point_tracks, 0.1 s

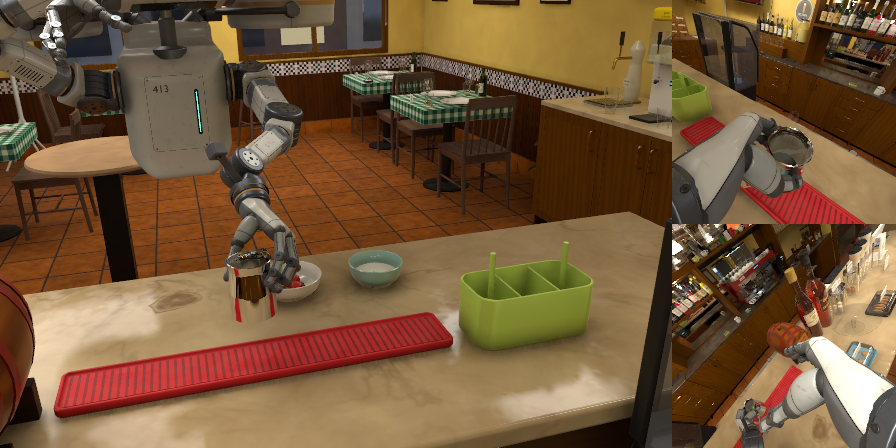R -407 -315 1016, 68 63 -36, -70 44 -55, 96, tips 15 -12 123, 21 106 124, 4 106 125, -13 107 122, -28 104 102. L -130 81 928, -28 88 -38, -90 -10 43, 59, tips 17 -11 125, 21 -84 125, 4 -86 126, -13 -83 121, -27 -77 110. Camera 559, -3 -93 -36
0: (55.0, -0.7, 1.060)
1: (123.1, 25.9, 1.048)
2: (58.9, 44.7, 0.984)
3: (0.015, -0.012, 0.123)
4: (0.021, 0.106, 0.124)
5: (0.004, 0.106, 0.125)
6: (-0.013, 0.107, 0.122)
7: (-0.028, 0.104, 0.102)
10: (274.7, 207.3, 0.973)
11: (228.7, 272.4, 0.945)
12: (272.0, 279.4, 0.911)
13: (0.017, -0.011, 0.125)
14: (0.021, -0.084, 0.125)
15: (0.004, -0.086, 0.126)
16: (-0.013, -0.083, 0.121)
17: (-0.027, -0.077, 0.110)

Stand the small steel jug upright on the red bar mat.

0: (55.1, -0.8, 1.060)
1: (123.3, 25.7, 1.048)
2: (59.1, 44.6, 0.984)
10: (272.1, 209.9, 0.971)
11: (230.1, 276.0, 0.939)
12: (265.6, 281.6, 0.911)
13: (0.019, -0.054, 0.112)
14: (0.020, -0.058, 0.121)
15: (0.004, -0.070, 0.123)
16: (-0.012, -0.079, 0.121)
